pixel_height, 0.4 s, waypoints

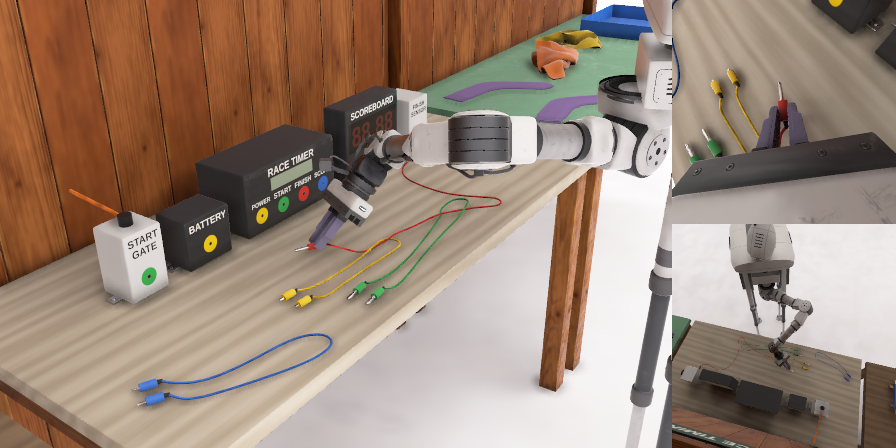R -64 728 1384, -62 73 -29, -43 -1 90, 12. Base. Camera 781, -2 45 89, 100 4 0

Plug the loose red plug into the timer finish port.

R329208065500571500488 B500500500
